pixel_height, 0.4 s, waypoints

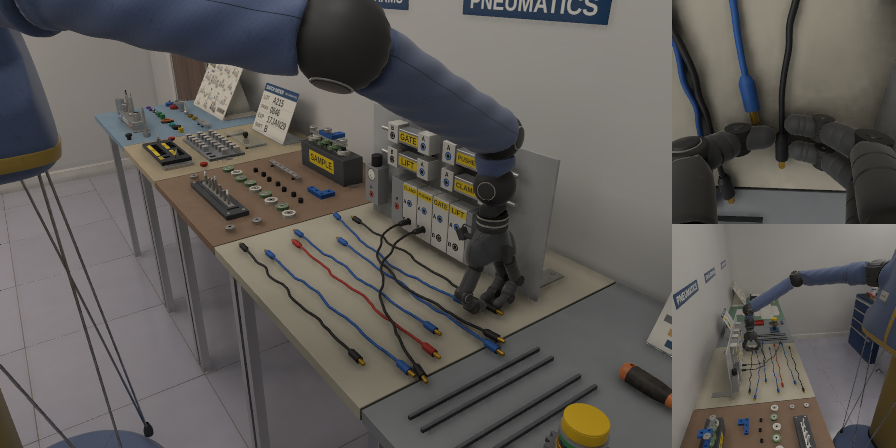R 292 638 915, 3 100 -4, 85 -1 52, 10, tips 0 -20 158, 15 10 159, -15 16 160. Base. Camera 639, -1 43 90, 100 3 0

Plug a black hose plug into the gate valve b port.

R486307000500500500498t500500500i500494501m500500500 B500500500
